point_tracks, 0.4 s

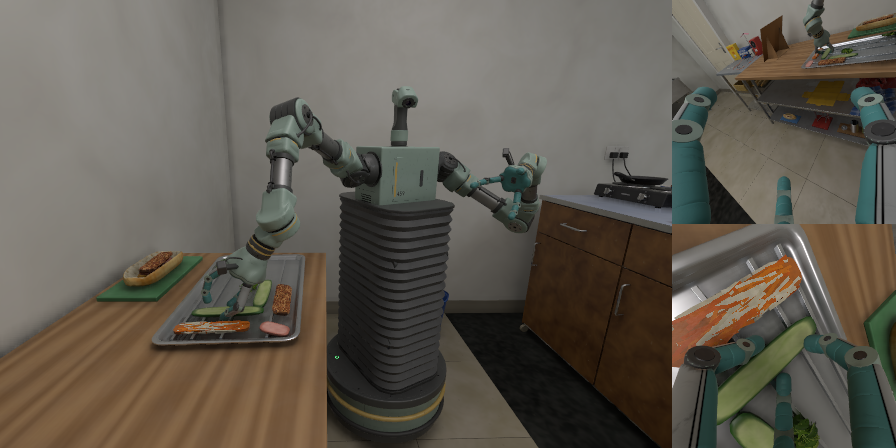R -258 183 730, -57 81 16, -48 -48 74, 48, tips 0 -32 147, 28 16 147, -28 16 147. L 488 -97 951, -71 41 -56, -69 -30 66, 142, tips 0 82 147, 71 -41 147, -71 -41 147. Base. Camera 389, 1 -97 -24
0: (249.0, 262.0, 0.711)
1: (224.6, 314.2, 0.705)
2: (218.1, 294.2, 0.755)
3: (0.000, -0.032, 0.147)
4: (0.028, 0.016, 0.147)
5: (-0.028, 0.016, 0.147)
10: (516.3, 176.8, 1.019)
11: (473.4, 184.4, 1.004)
12: (530.1, 196.9, 0.897)
13: (0.000, 0.082, 0.147)
14: (0.071, -0.041, 0.147)
15: (-0.071, -0.041, 0.147)
base: (0.000, 0.000, 0.000)

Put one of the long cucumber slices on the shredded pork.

0: (249.1, 262.0, 0.712)
1: (224.0, 311.8, 0.711)
2: (218.9, 296.3, 0.750)
3: (0.000, -0.026, 0.147)
4: (0.025, 0.014, 0.147)
5: (-0.024, 0.014, 0.147)
10: (516.2, 176.8, 1.019)
11: (473.3, 184.4, 1.004)
12: (530.1, 196.9, 0.897)
